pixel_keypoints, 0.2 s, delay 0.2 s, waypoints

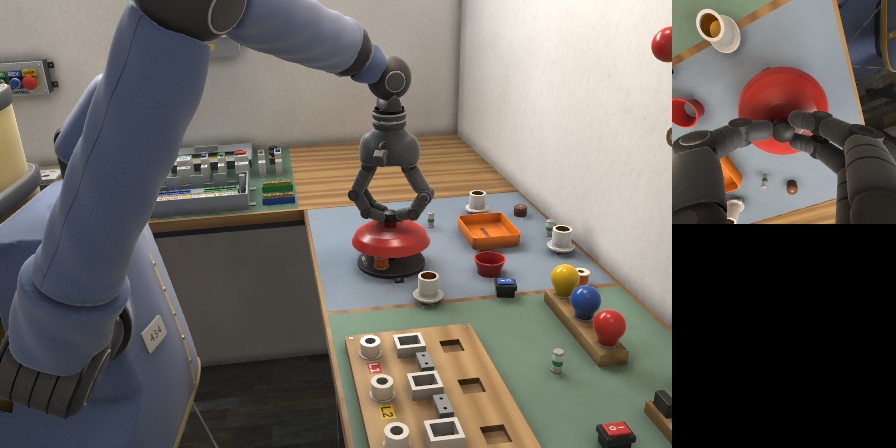R 102 -11 1197, 4 92 40, -93 -11 34, 17, tips 0 -24 158, 15 15 161, -15 17 161. Base. Camera 571, -4 -92 -40

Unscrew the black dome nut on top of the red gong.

R551397500564493491540484508t500489499i500514499m500512499 B499500500
